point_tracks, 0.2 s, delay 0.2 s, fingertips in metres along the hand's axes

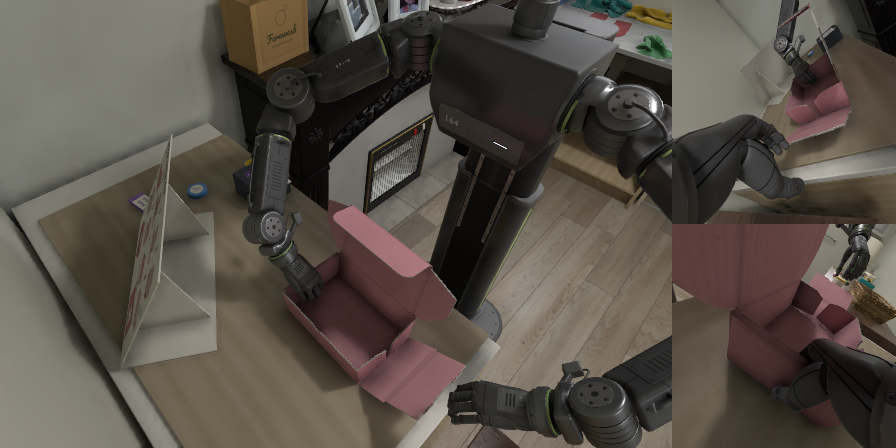R -55 145 949, 9 51 85, 71 56 -41, 4, tips 12 32 104, 14 48 104, 3 48 104, -11 48 102, -23 48 92. L 226 307 674, -21 61 76, 92 40 -6, 40, tips 13 -13 105, 17 -65 105, 3 -66 105, -10 -67 102, -23 -69 92. Base. Camera 824, 2 -68 -73
0: (303.6, 262.8, 0.847)
1: (307.9, 281.7, 0.954)
2: (314.9, 288.0, 0.944)
3 thumb: (0.012, 0.032, 0.104)
4 index: (0.014, 0.048, 0.104)
5 middle: (0.003, 0.048, 0.104)
6 ring: (-0.011, 0.048, 0.102)
7 little: (-0.023, 0.048, 0.092)
10: (510.2, 385.5, 0.583)
11: (488.0, 415.3, 0.672)
12: (454.1, 399.9, 0.676)
13 thumb: (0.013, -0.013, 0.105)
14 index: (0.017, -0.065, 0.105)
15 middle: (0.003, -0.066, 0.105)
16 ring: (-0.010, -0.067, 0.102)
17 little: (-0.023, -0.069, 0.092)
base: (0.000, 0.000, 0.000)

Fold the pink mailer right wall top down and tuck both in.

0: (303.0, 264.1, 0.848)
1: (308.5, 282.6, 0.956)
2: (314.4, 288.0, 0.947)
3 thumb: (0.013, 0.057, 0.091)
4 index: (0.017, 0.031, 0.096)
5 middle: (0.003, 0.044, 0.102)
6 ring: (-0.010, 0.044, 0.101)
7 little: (-0.023, 0.048, 0.091)
10: (502.2, 395.0, 0.613)
11: (477.5, 420.4, 0.704)
12: (447.9, 406.2, 0.706)
13 thumb: (0.013, -0.015, 0.105)
14 index: (0.017, -0.064, 0.105)
15 middle: (0.003, -0.065, 0.105)
16 ring: (-0.010, -0.065, 0.102)
17 little: (-0.023, -0.067, 0.092)
base: (0.000, 0.000, 0.001)
